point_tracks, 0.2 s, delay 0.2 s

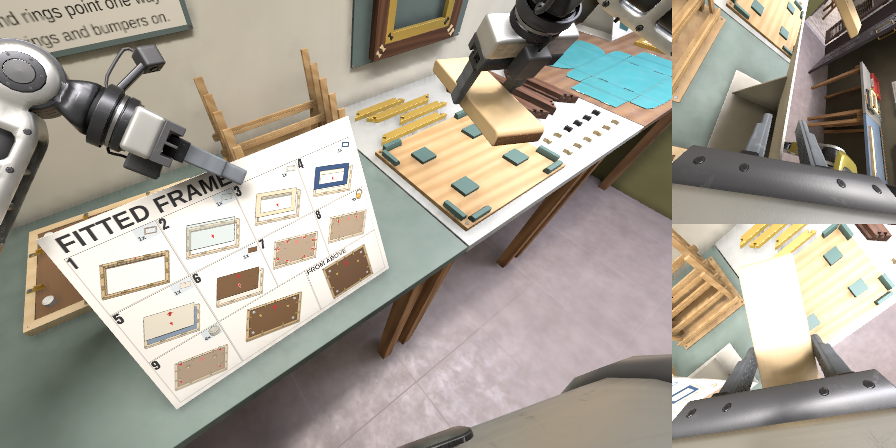R 235 -212 487, -6 28 96, 99 -13 10, 71. L -142 -70 414, 76 33 55, 50 24 -83, 34. Base. Head -16 51. Camera 531, 0 -63 -78
0: (532.6, 23.3, 0.372)
1: (454.3, 93.6, 0.483)
2: (507.7, 88.6, 0.492)
10: (130.8, 126.7, 0.347)
11: (235.3, 173.6, 0.391)
12: (226.8, 169.8, 0.436)
base: (0.000, 0.000, 0.000)
head: (-0.276, 0.892)

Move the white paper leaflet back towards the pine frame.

0: (478.6, 95.9, 0.432)
1: (420.4, 146.2, 0.538)
2: (460.1, 137.1, 0.554)
10: (123.4, 113.2, 0.339)
11: (231.0, 162.8, 0.382)
12: (222.6, 160.0, 0.429)
